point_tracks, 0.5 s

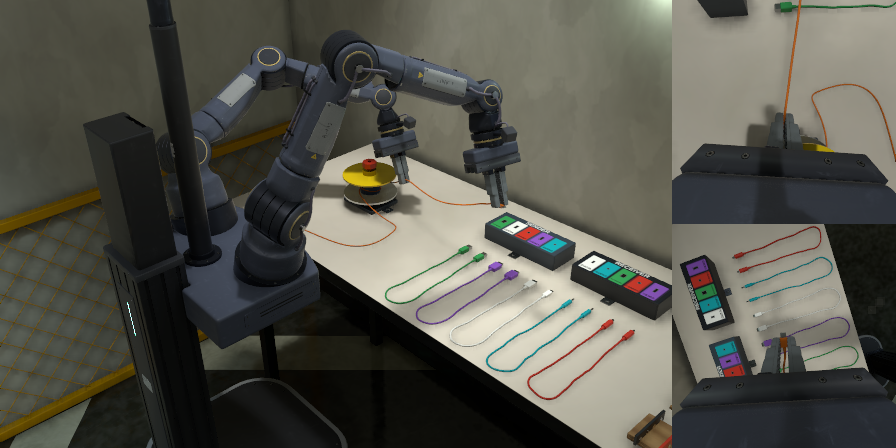R 348 -49 1532, 21 96 17, -90 26 -35, 10. L 181 -119 1915, 25 96 14, -87 29 -39, 2. Base. Camera 1777, -5 -86 -51
0: (488.4, 144.8, 1.511)
1: (503.8, 198.2, 1.538)
2: (492.4, 201.7, 1.527)
10: (392.0, 134.4, 1.898)
11: (399.3, 179.4, 1.911)
12: (406.3, 177.2, 1.919)
base: (0.000, 0.000, 0.000)

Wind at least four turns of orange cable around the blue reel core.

0: (485.6, 149.2, 1.508)
1: (499.3, 203.1, 1.533)
2: (491.7, 205.5, 1.526)
10: (387.5, 136.6, 1.890)
11: (389.4, 183.3, 1.897)
12: (406.5, 178.0, 1.919)
